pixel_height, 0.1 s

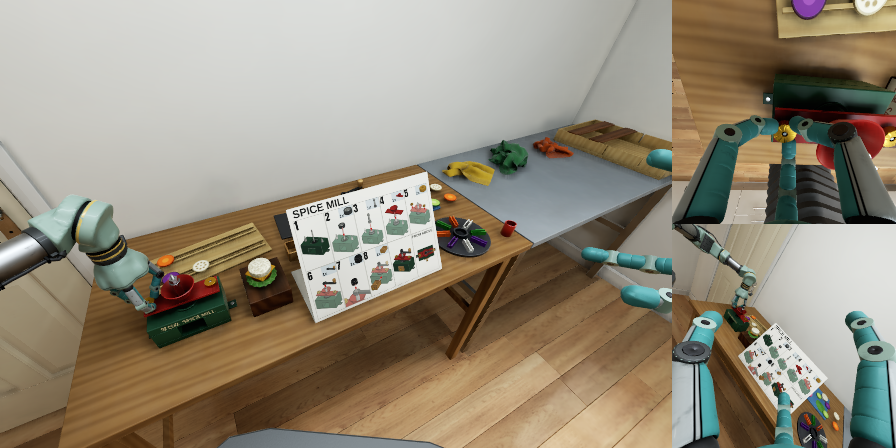R 314 205 227, -86 7 50, 50 -9 86, 142, tips 0 -82 147, 71 41 147, -71 41 147. L -433 551 394, 4 100 2, 48 -3 87, 18, tips 0 16 145, 11 -9 144, -21 -5 146. Base. Camera 667, 0 64 77, 100 0 0

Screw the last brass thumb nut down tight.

R629237463500500500500 L146299117500500500501t498473483i477523479m545507469 B500500500
